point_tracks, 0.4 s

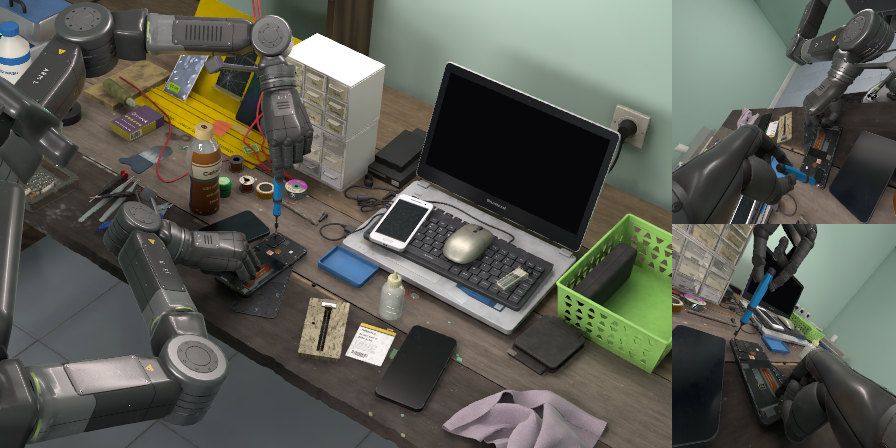R -153 89 1851, 34 64 69, 93 -35 -13, 0, tips 21 44 80, 17 48 125, 6 43 74, -10 40 66, -22 38 60. L -96 -86 1874, 0 82 57, -24 -55 80, 3, tips 16 -34 124, 16 -58 126, 7 -45 62, -10 -43 56, -22 -42 51. Camera 1264, 7 -77 -63
0: (212.6, 230.6, 1.768)
1: (237.0, 278.7, 1.852)
2: (248.1, 274.6, 1.849)
3: (0.021, 0.044, 0.080)
4: (0.017, 0.048, 0.125)
5: (0.006, 0.043, 0.074)
6: (-0.010, 0.040, 0.066)
7: (-0.022, 0.038, 0.060)
10: (275.7, 108.7, 1.806)
11: (276.3, 168.3, 1.883)
12: (279.0, 175.4, 1.865)
13: (0.016, -0.034, 0.124)
14: (0.016, -0.058, 0.126)
15: (0.007, -0.045, 0.062)
16: (-0.010, -0.043, 0.056)
17: (-0.022, -0.042, 0.051)

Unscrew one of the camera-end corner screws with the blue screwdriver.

0: (212.5, 230.5, 1.768)
1: (236.9, 278.6, 1.852)
2: (248.0, 274.5, 1.850)
4: (0.017, 0.048, 0.124)
5: (0.006, 0.044, 0.074)
7: (-0.022, 0.038, 0.061)
10: (275.6, 109.8, 1.807)
11: (276.5, 169.8, 1.883)
12: (278.8, 175.9, 1.867)
13: (0.018, -0.047, 0.120)
14: (0.018, -0.045, 0.121)
15: (0.006, -0.045, 0.063)
16: (-0.011, -0.044, 0.055)
